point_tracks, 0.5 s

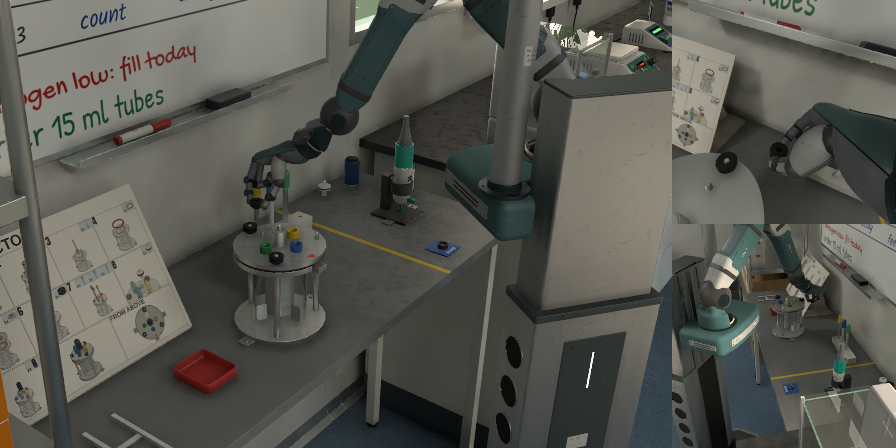R -155 -47 1753, -31 95 6, -80 -29 53, 10, tips 15 30 124, 15 67 125, 6 44 63. Base. Camera 956, 2 -89 -45
0: (275.4, 142.0, 1.746)
1: (262.9, 201.6, 1.745)
2: (251.6, 197.5, 1.761)
3: (0.015, 0.030, 0.124)
4: (0.015, 0.067, 0.125)
5: (0.006, 0.044, 0.063)
base: (0.000, 0.000, 0.000)

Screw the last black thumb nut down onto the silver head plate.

0: (324.4, 146.0, 1.681)
1: (313.0, 208.0, 1.680)
2: (304.0, 205.5, 1.689)
3: (0.017, 0.047, 0.118)
4: (0.018, 0.049, 0.119)
base: (0.000, 0.000, -0.001)
